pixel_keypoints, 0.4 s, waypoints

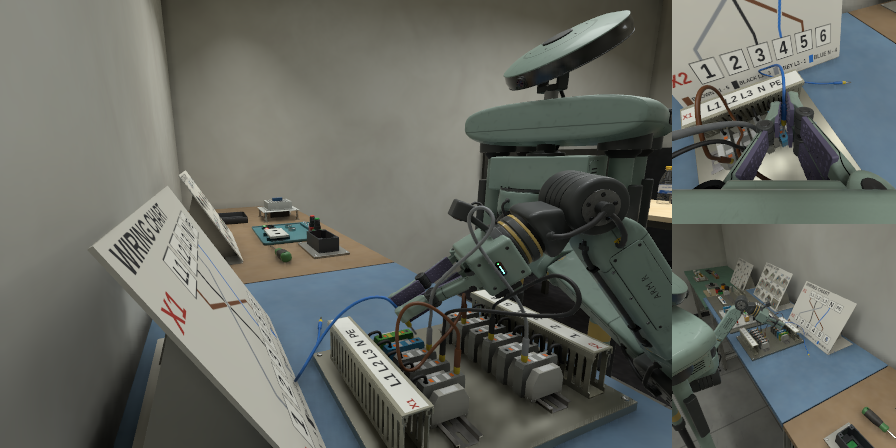R 97 111 455, -81 56 18, 9 -19 98, 6. Base. Camera 307, -2 -98 -19

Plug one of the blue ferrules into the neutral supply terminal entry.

R650552501572631508570620495
